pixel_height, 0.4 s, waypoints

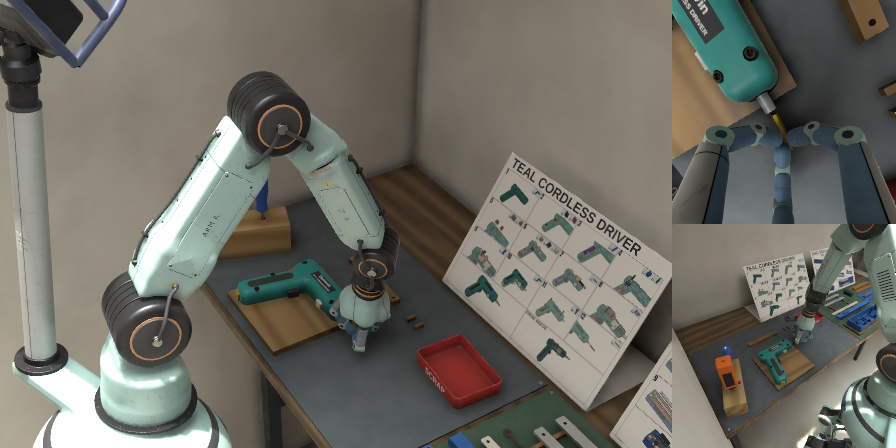R 39 1251 1334, -11 97 22, 85 21 -48, 5, tips 0 -10 132, 10 7 132, -9 3 132. Base. Camera 1263, 0 59 80, 100 0 0

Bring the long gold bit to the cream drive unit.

R356334012500500500495t500502498i496495497m504501498 B500500500
